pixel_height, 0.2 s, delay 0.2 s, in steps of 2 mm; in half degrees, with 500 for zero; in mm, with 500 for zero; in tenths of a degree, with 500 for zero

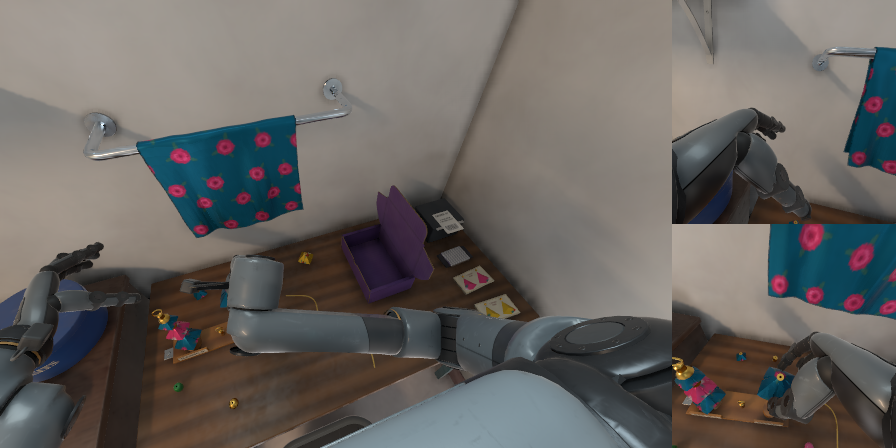R -218 531 272, -39 91 -15, -11 11 99, 26, tips 17 17 123, 26 75 125, 6 44 68, -13 41 60. L -398 416 247, 32 62 71, 73 32 -61, 96, tips 17 13 122, 29 -106 123, 6 -107 125, -18 -107 121. Base. Camera 1492, 0 75 66, 100 0 0

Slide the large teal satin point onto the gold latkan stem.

R241302453500500500485t501506499i499493499m500500500r500500500 L111274538i500500500m500500500r500500500 B500500500
